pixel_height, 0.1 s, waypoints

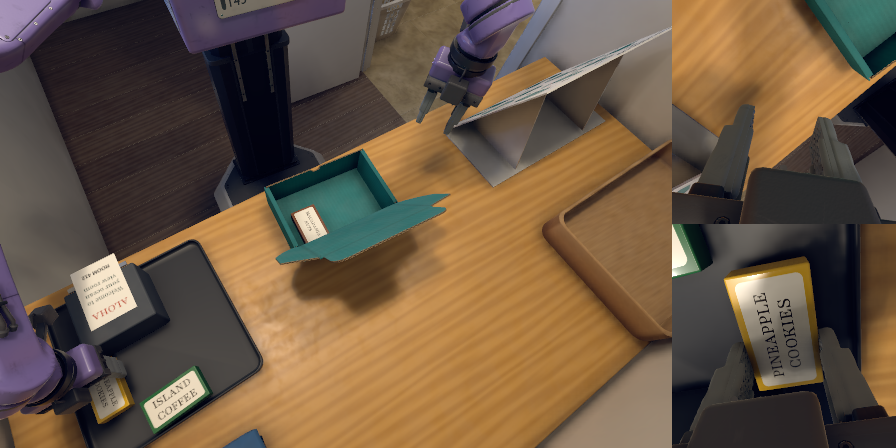R -348 677 16, 0 100 0, -83 0 -55, 50. L 221 507 457, -8 100 -4, -92 -6 39, 44. Base. Camera 713, 6 90 42, 100 -7 0

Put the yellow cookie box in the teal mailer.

R070378102500500500498 L435118207500498500500 B500500500
